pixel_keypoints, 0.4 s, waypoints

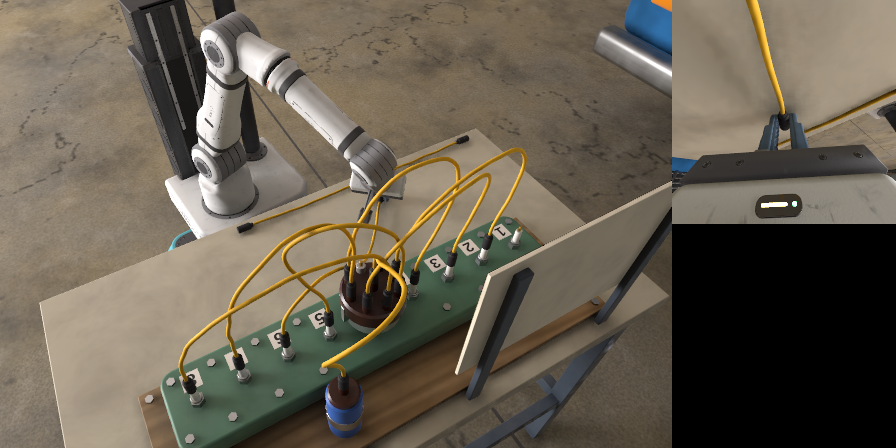R 103 -66 1171, 15 22 96, -97 -17 19, 14. Base. Camera 867, -3 -65 -76

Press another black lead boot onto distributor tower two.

R541385416549448406540448403 B500500500
